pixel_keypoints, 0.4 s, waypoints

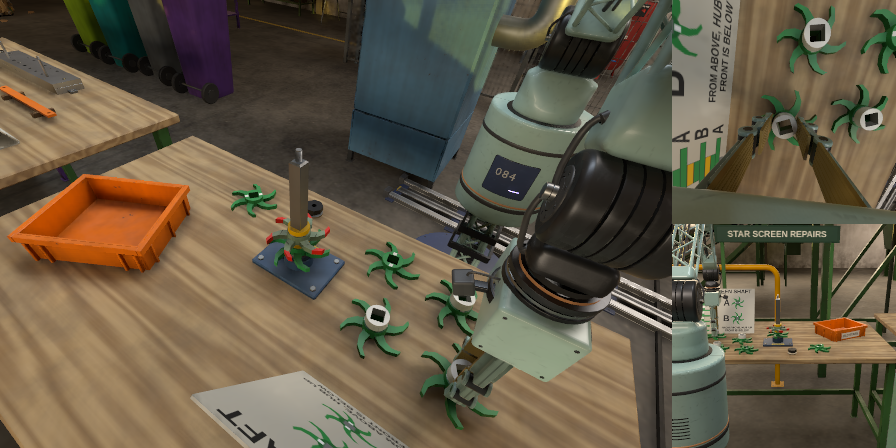R 200 236 483, -7 72 69, 50 -57 66, 46. Base. Camera 1320, 8 -73 -68

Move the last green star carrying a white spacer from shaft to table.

R652677539618749545625710517 B500501500
